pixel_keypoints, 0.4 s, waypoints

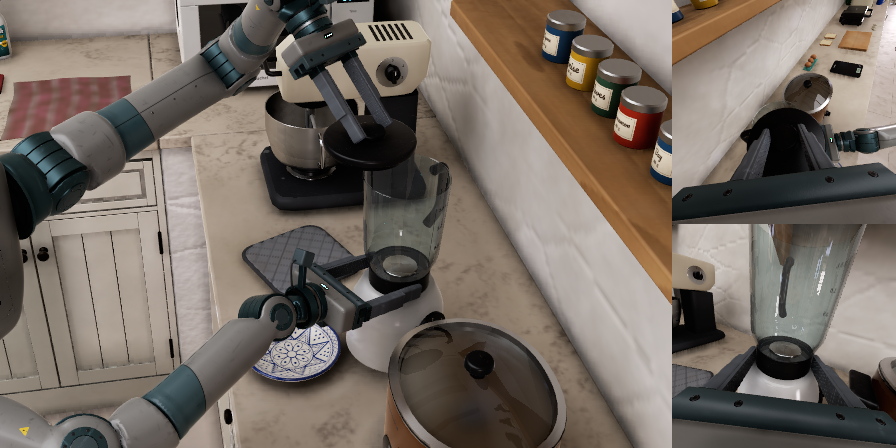R 93 86 1552, 76 -21 62, 63 46 -62, 98. L 53 -151 1442, 51 86 0, -69 41 -60, 51. Camera 1129, 2 -82 -58

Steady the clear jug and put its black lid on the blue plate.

R500605501532554500577603502 L447260549458367547490353536
